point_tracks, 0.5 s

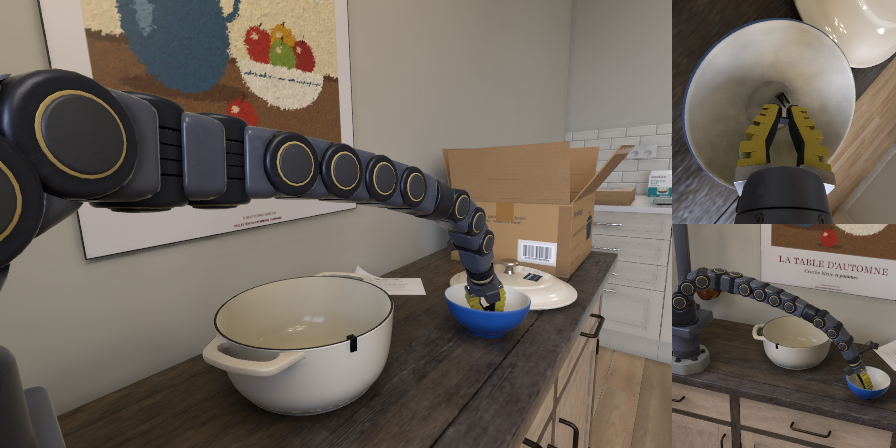R 287 161 646, 37 78 51, 93 -35 -14, 4. Camera 327, -6 -98 -17
0: (477.3, 262.8, 0.585)
1: (481.0, 310.6, 0.648)
2: (493.7, 306.5, 0.645)

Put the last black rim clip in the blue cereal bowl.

0: (477.6, 263.4, 0.586)
1: (477.0, 312.3, 0.650)
2: (498.0, 305.6, 0.645)
